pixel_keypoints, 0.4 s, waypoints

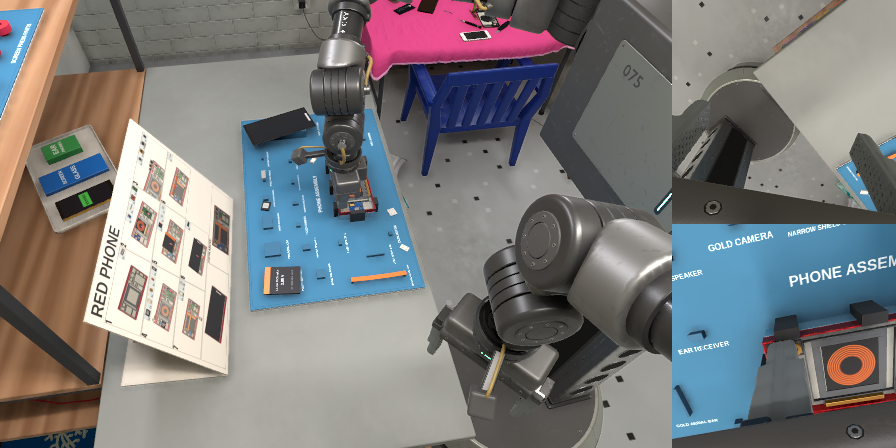R 13 -46 1013, 0 60 80, -18 -79 59, 0. L 175 189 599, 0 60 80, -76 -52 39, 110. Base. Camera 836, 0 -60 -80

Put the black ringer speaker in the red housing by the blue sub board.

R475396494483466490471447500 L665663499596675499685774499 B500500500
